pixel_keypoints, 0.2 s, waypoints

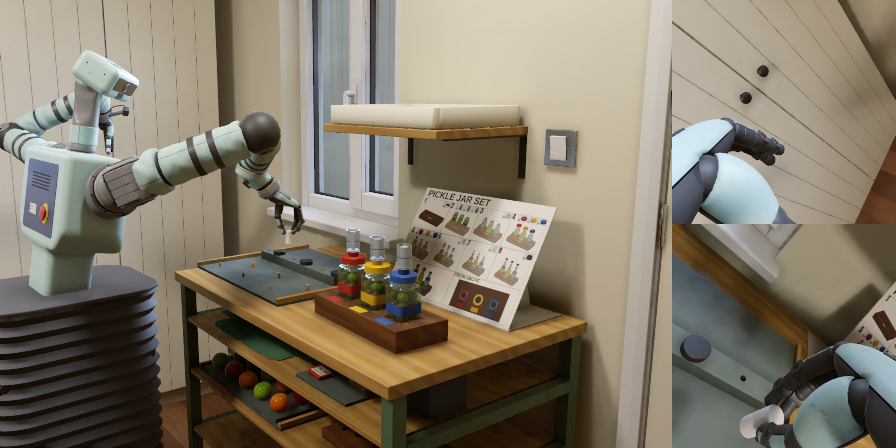R -129 17 1831, 0 98 19, 95 -6 30, 12, tips 13 27 104, 20 51 105, 6 51 105. L -725 -235 2161, 1 98 19, 26 18 -95, 81, tips 13 10 103, 18 -89 104, 3 -90 105. Base. Camera 525, -1 -98 -19

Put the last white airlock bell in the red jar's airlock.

R462432471459499473466499469t500505499i500497499m500497499 L271332500273391500275387500 B500500500
